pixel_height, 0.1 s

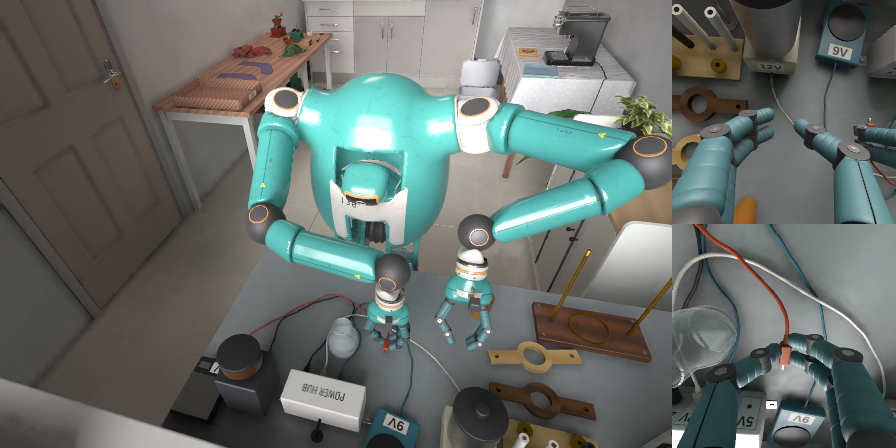R 78 774 484, -1 100 -1, 99 1 -12, 5, tips 0 -10 143, 12 12 144, -12 12 146. L 227 700 436, -9 90 -42, -97 1 24, 21, tips 0 20 146, 12 -18 147, -12 -18 147. Base. Camera 828, -3 65 76, 100 5 0

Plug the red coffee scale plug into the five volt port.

R377355048499500500495t500524486i500483492m500478489 L460339128500500500499t500500500i500499500m500500500 B500500500
